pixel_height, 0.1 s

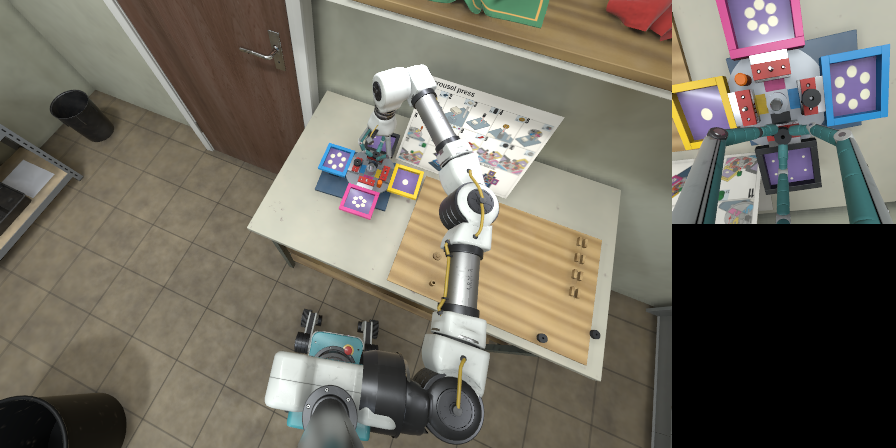R 132 854 582, 0 100 0, -49 0 87, 20, tips 0 -17 198, 12 8 198, -17 8 199. Base. Camera 957, 0 93 36, 100 0 0

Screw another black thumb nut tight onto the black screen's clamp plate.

R374153105500498500485t500511497i485496494m518488492 B500500500
